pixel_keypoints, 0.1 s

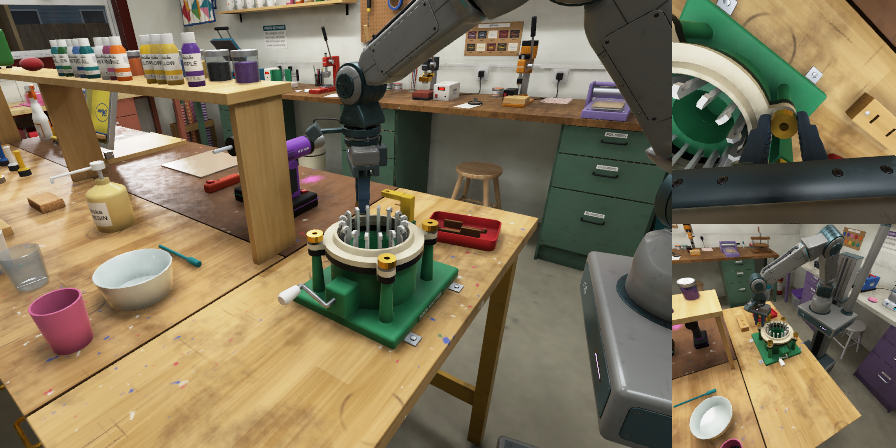R 52 -41 775, 4 90 44, -8 -44 89, 26. Camera 1312, -4 -89 -44

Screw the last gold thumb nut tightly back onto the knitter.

R525380501523471517527466485
